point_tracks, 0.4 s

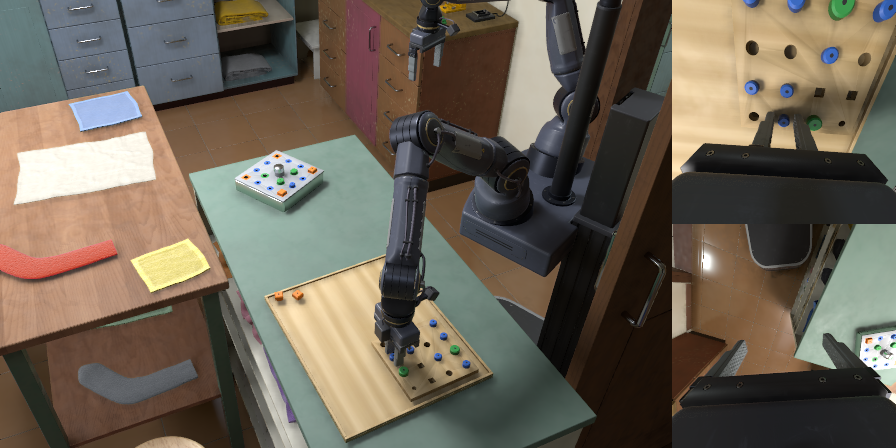R 259 -450 1877, 1 77 64, -67 47 -57, 110. L 128 286 1419, 1 77 64, 45 57 -69, 27. Base. Camera 1157, -1 -77 -64
0: (427.6, 28.0, 1.800)
1: (437.3, 60.5, 1.913)
2: (410.5, 75.6, 1.840)
10: (396.2, 316.2, 1.342)
11: (398.9, 361.0, 1.402)
12: (387.9, 345.7, 1.435)
base: (0.000, 0.000, 0.000)

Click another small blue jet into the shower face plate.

0: (427.7, 28.0, 1.800)
1: (437.3, 60.5, 1.913)
2: (410.6, 75.6, 1.840)
10: (396.4, 316.1, 1.342)
11: (395.7, 356.6, 1.412)
12: (391.0, 350.0, 1.426)
